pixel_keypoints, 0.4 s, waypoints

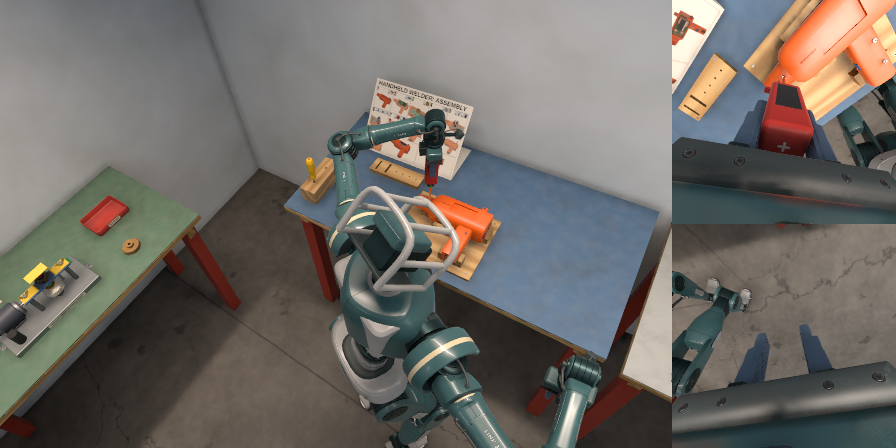R 577 454 1223, 12 59 80, 84 37 -40, 38. L 328 -191 1609, 11 59 80, -4 81 -59, 42. Base. Camera 1471, -12 -59 -80

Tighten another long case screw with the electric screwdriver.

R732736500708750500731768500 L601366480600415483598398479 B500500500
